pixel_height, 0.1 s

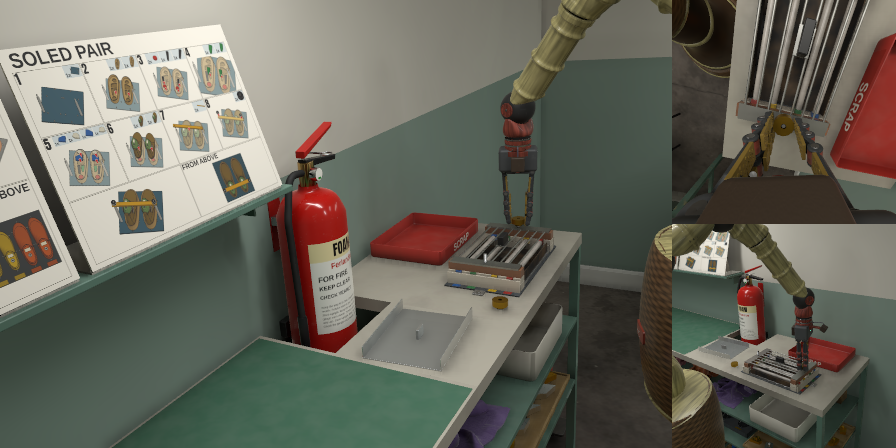R 417 556 1586, 0 100 1, -96 0 27, 31. Base. Camera 645, -3 32 95, 100 9 0

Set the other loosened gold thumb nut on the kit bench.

R517213092500442500492 B500500500
